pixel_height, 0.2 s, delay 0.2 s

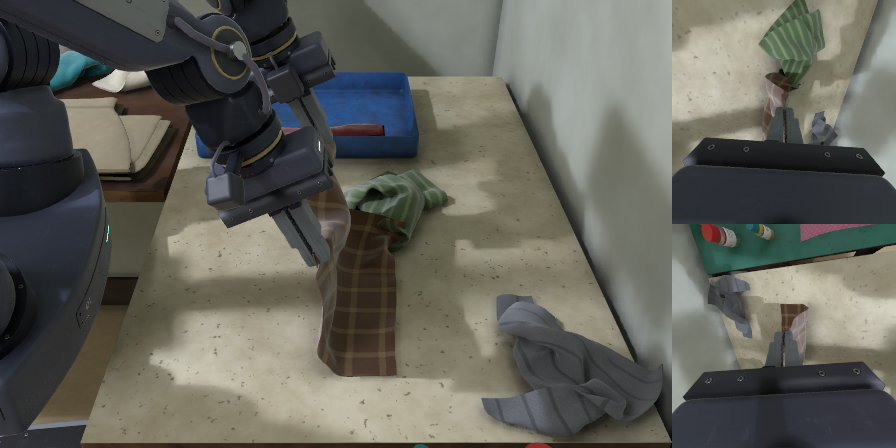R -21 434 551, 42 91 0, -91 42 0, 3. L -19 434 793, 42 91 0, 91 -42 -1, 3. Base. Camera 611, 0 59 81, 100 0 0

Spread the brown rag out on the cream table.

R281277140500500502501 L294159139500500502501
